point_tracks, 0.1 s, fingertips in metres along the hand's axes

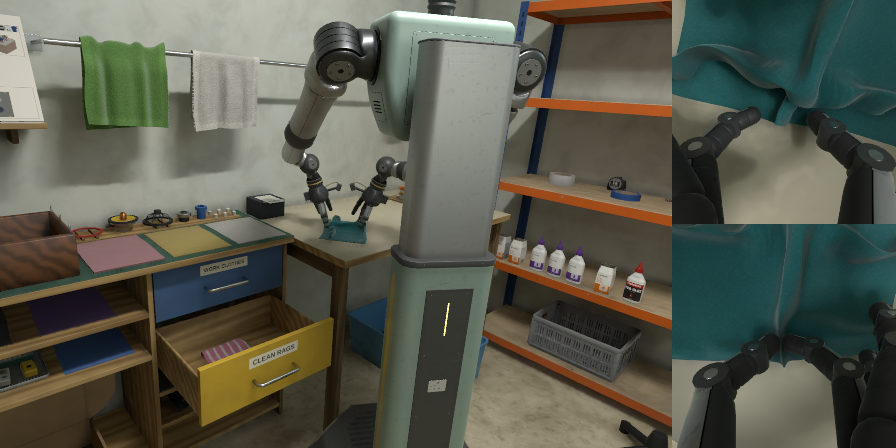R 94 -10 1709, -38 85 37, -2 -41 91, 0, tips 0 -12 144, 23 78 145, 0 6 144, -23 78 145. L -38 -13 1745, 26 91 33, 4 33 -94, 41, tips 0 30 145, 23 -102 130, 0 -28 147, -23 -102 129. Base. Camera 1286, 6 -96 -29
0: (372.7, 193.1, 1.665)
1: (359.9, 221.6, 1.700)
2: (359.5, 219.4, 1.719)
3 thumb: (0.000, -0.012, 0.144)
4 index: (0.023, 0.078, 0.145)
5 middle: (0.000, 0.006, 0.144)
6 ring: (-0.023, 0.078, 0.145)
10: (316.8, 191.1, 1.706)
11: (325.5, 222.3, 1.716)
12: (325.2, 217.3, 1.774)
13 thumb: (0.000, 0.030, 0.145)
14 index: (0.023, -0.102, 0.130)
15 middle: (0.000, -0.028, 0.147)
16 ring: (-0.023, -0.102, 0.129)
base: (0.000, 0.000, 0.000)

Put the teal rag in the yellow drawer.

0: (372.7, 193.1, 1.665)
1: (359.9, 221.6, 1.700)
2: (359.5, 219.5, 1.719)
3 thumb: (0.000, -0.005, 0.142)
4 index: (0.023, 0.077, 0.145)
5 middle: (0.000, 0.000, 0.142)
6 ring: (-0.023, 0.077, 0.145)
10: (316.8, 191.7, 1.707)
11: (325.5, 222.9, 1.718)
12: (325.2, 217.8, 1.775)
14 index: (0.023, -0.102, 0.129)
15 middle: (0.000, -0.029, 0.147)
